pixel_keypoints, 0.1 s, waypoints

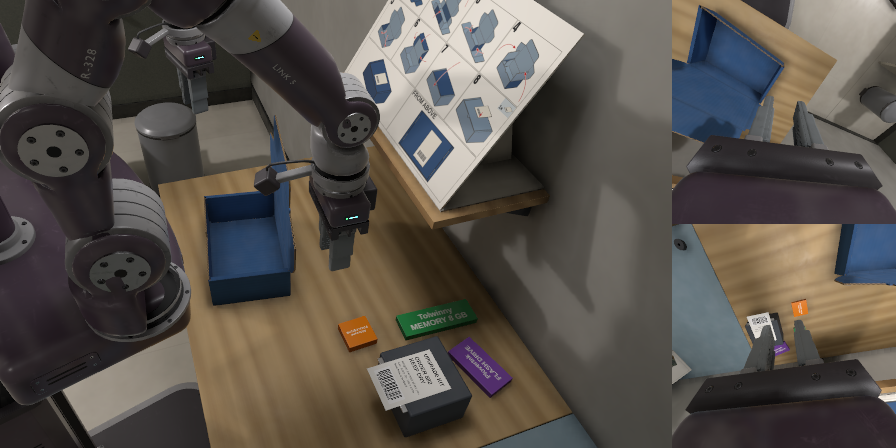R -1 37 739, -5 71 70, -32 -67 66, 30. L -260 -228 999, -5 72 69, -58 -59 56, 30. Base. Camera 846, 5 -72 -69

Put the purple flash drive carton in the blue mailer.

R511449500511568500501528501 L350224500354307501366325500 B500500500
